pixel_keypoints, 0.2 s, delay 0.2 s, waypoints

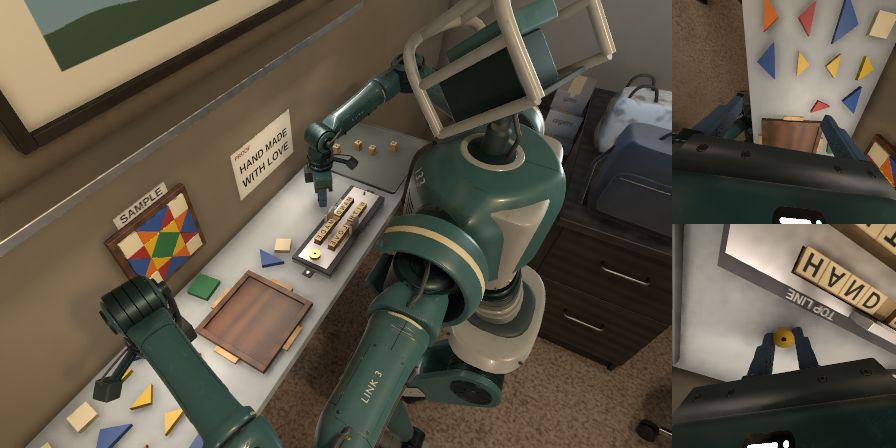R -40 -73 1143, 0 68 74, 15 73 -67, 28. L -251 243 649, 0 68 73, -77 -46 43, 110. Base. Camera 802, -1 -68 -73

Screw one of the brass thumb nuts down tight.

R484411498484454495486466503 L325666507331694492366743522 B499500500
